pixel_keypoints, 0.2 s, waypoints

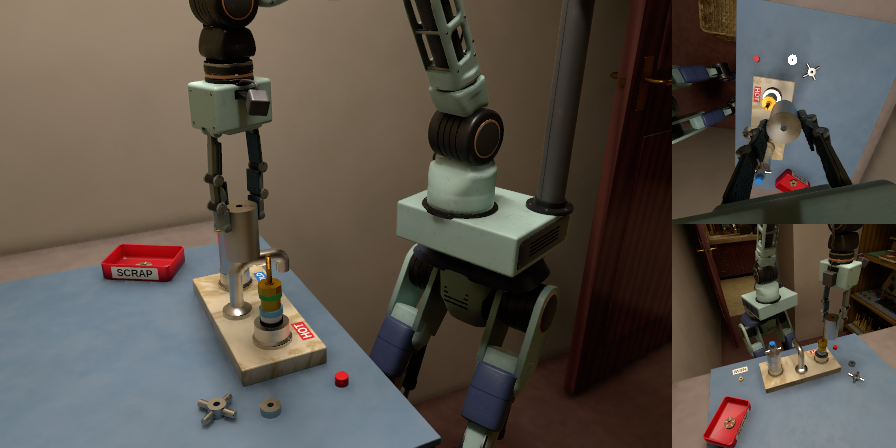R -138 -20 845, 1 92 39, -66 30 -69, 49. Base. Camera 581, 0 -92 -39

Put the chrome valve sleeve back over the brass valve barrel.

R419349516437462514410481517
